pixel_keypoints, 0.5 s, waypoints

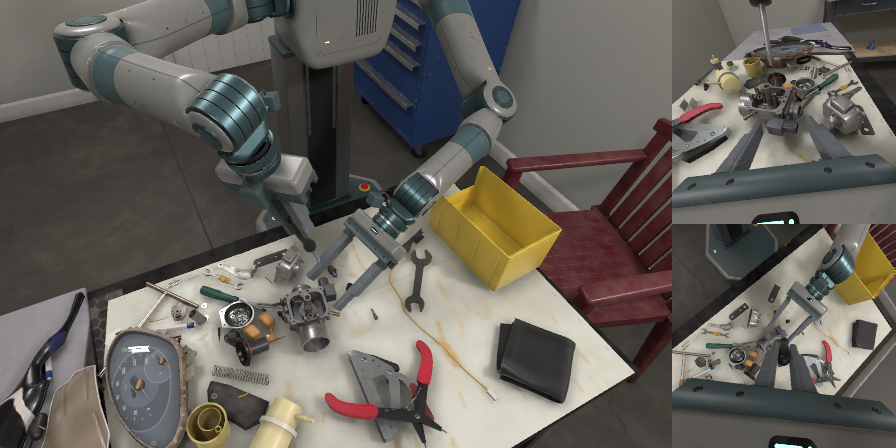R -60 5 739, 25 51 82, 90 19 -40, 19. L -19 131 920, -69 73 4, -60 -60 53, 80. Camera 815, 1 -68 -74

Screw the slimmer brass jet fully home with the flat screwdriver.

R452443482458520469471517491 L530531499476571499506620499
